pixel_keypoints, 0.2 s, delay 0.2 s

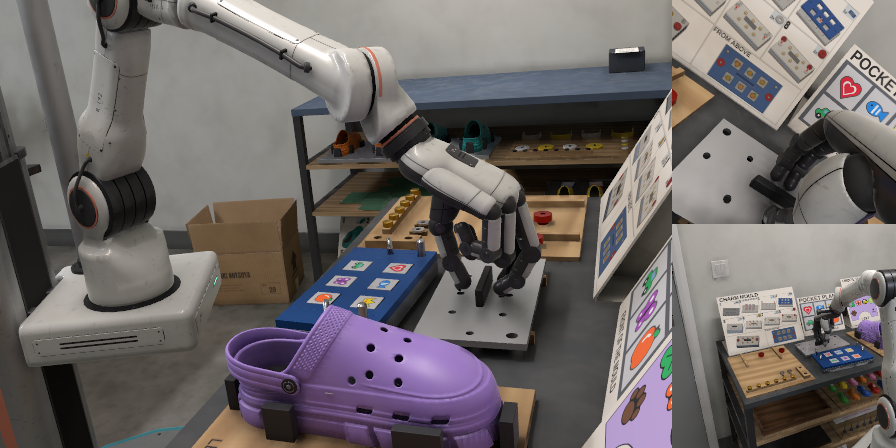R 188 67 932, 11 94 33, 93 2 -37, 30, tips 21 41 177, 34 92 178, 9 92 178, -14 57 94, -30 56 85. Base. Camera 1224, -11 -94 -31

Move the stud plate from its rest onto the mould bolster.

R641444500624576501667579499t500500500i500500500m500500500r500500500l500500500 B500500500
